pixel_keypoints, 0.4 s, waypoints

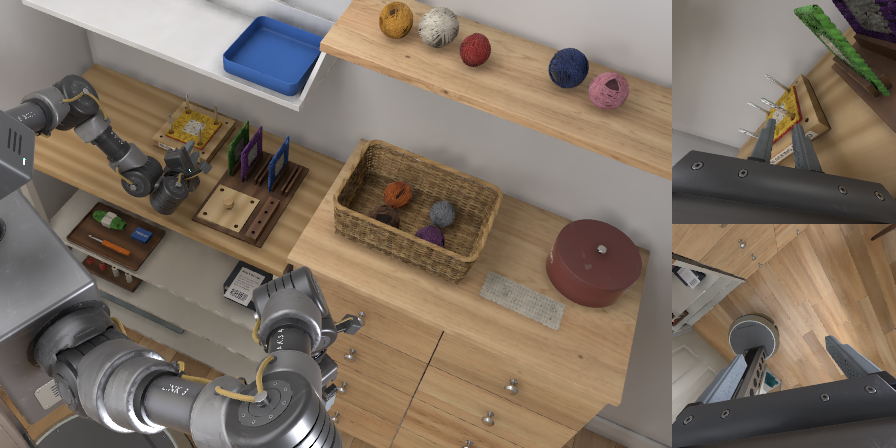R -60 269 1147, -9 60 79, 68 62 -39, 110. L -383 -196 1797, 11 -62 78, 24 78 58, 24. Base. Camera 1415, 9 -60 -79

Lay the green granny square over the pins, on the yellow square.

R468686500 L352431483375407483363389489 B499500500
